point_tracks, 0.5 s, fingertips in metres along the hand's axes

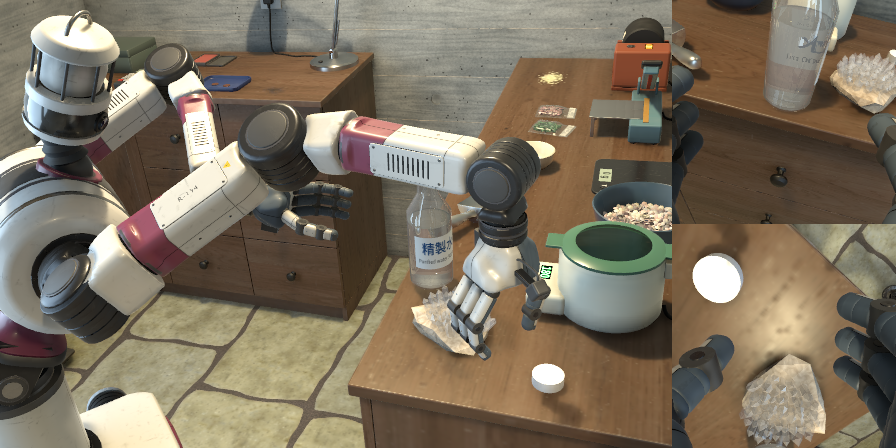R 225 142 973, 11 87 48, -92 27 -28, 65, tips 0 -42 145, 23 41 147, 0 41 147, -23 41 147. L 0 -11 1270, 97 21 -11, -19 43 -88, 110, tips 0 65 145, 23 -63 146, 0 -63 146, -23 -63 146. Camera 719, -10 -87 -48
0: (501.7, 252.9, 0.915)
1: (527.8, 318.6, 0.985)
2: (473.7, 338.0, 0.961)
3 thumb: (0.000, -0.042, 0.145)
4 index: (0.023, 0.041, 0.147)
5 middle: (0.000, 0.041, 0.147)
6 ring: (-0.023, 0.041, 0.147)
10: (269.6, 202.6, 1.283)
11: (327.7, 233.0, 1.213)
12: (341.7, 202.1, 1.328)
13 thumb: (0.000, 0.065, 0.145)
14 index: (0.023, -0.063, 0.146)
15 middle: (0.000, -0.063, 0.146)
16 ring: (-0.023, -0.063, 0.146)

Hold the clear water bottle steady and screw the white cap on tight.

0: (514.9, 254.4, 0.918)
1: (537.4, 318.1, 0.992)
2: (488.2, 341.4, 0.959)
3 thumb: (0.000, -0.043, 0.145)
10: (278.9, 206.1, 1.284)
11: (336.7, 235.5, 1.210)
12: (351.5, 203.3, 1.324)
13 thumb: (0.000, 0.065, 0.144)
